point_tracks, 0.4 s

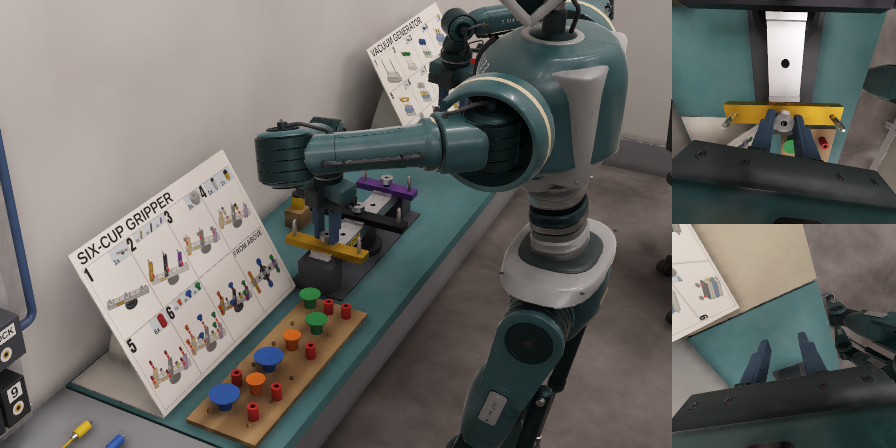R 263 -245 2112, 1 86 51, 79 30 -53, 39. L -18 20 1792, 0 86 51, 77 32 -55, 25. Base. Camera 1027, 0 -86 -50
0: (454.9, 63.2, 2.052)
1: (440.9, 110.7, 2.128)
2: (463.3, 117.0, 2.097)
10: (325.1, 177.5, 1.732)
11: (334.8, 237.2, 1.780)
12: (316.8, 229.5, 1.805)
base: (0.000, 0.000, 0.000)

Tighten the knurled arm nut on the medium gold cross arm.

0: (455.0, 63.2, 2.051)
1: (441.0, 110.7, 2.128)
2: (463.4, 117.0, 2.097)
10: (324.6, 177.6, 1.731)
11: (328.5, 235.8, 1.784)
12: (322.8, 231.3, 1.799)
